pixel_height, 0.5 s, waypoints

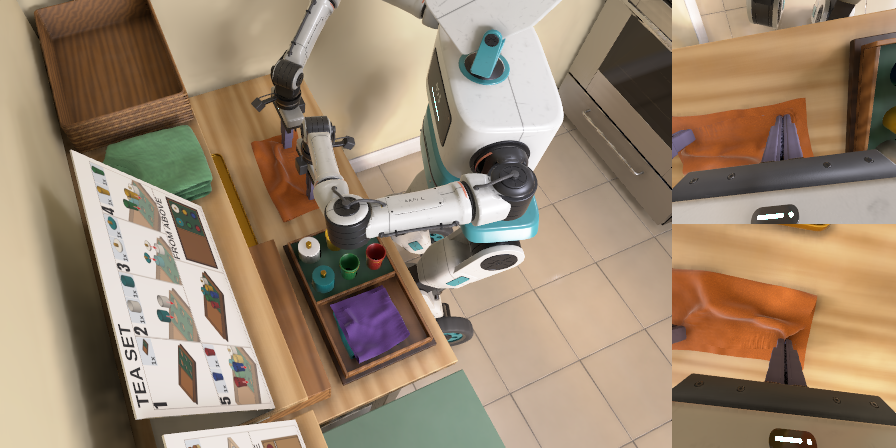R -110 1216 953, -6 100 -2, -39 -1 92, 2. L -34 1215 782, -5 100 -3, 39 0 -92, 2. Base. Camera 1230, 2 87 49, 100 -3 0

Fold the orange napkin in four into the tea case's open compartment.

R286141011500500499515 L311194012500500500515 B500500500
